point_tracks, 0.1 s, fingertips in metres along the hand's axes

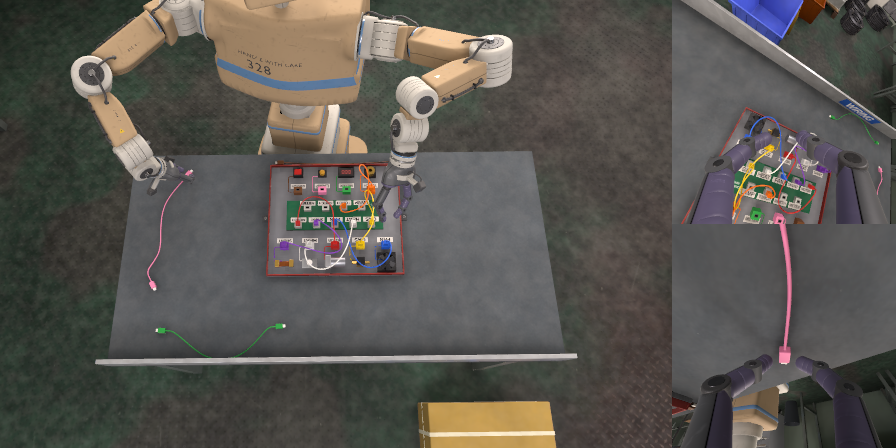R -475 -161 1560, 24 0 97, -82 -54 20, 26, tips 0 -21 146, 0 21 147. L 136 -23 1234, -12 82 56, -83 23 -51, 27, tips 0 22 146, 0 -22 146. Base. Camera 1437, 0 -34 -94
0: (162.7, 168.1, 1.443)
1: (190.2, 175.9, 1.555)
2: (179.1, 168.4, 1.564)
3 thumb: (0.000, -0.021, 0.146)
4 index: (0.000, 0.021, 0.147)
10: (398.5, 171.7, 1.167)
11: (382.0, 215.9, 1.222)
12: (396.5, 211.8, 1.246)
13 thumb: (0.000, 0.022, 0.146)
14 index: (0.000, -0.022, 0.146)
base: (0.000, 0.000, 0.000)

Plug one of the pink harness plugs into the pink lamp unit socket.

0: (163.9, 169.3, 1.453)
1: (190.0, 176.3, 1.566)
2: (181.3, 170.3, 1.573)
3 thumb: (0.000, -0.017, 0.146)
4 index: (0.000, 0.017, 0.146)
10: (398.6, 171.5, 1.167)
11: (382.0, 215.7, 1.222)
12: (396.5, 211.5, 1.246)
